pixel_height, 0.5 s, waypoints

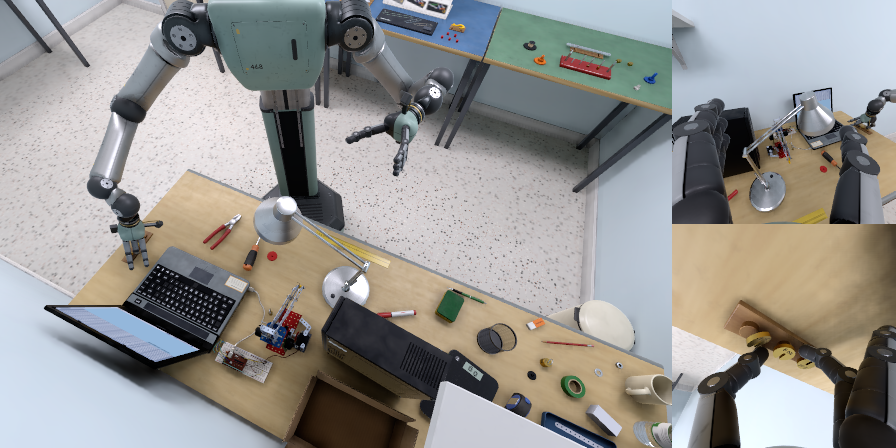R -718 1047 478, -33 93 -15, 42 0 -91, 35, tips 0 -27 145, 23 99 132, 0 25 146, -23 99 132. L 112 579 527, -67 7 -74, -73 14 67, 126, tips 0 76 145, 23 -74 147, 0 -74 147, -23 -74 147. Base. Camera 1073, 2 88 48, 100 -3 0

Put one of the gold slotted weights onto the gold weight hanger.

R134243027500499500490t500506500i500505496m500496500r500505496 L373150494 B500500500
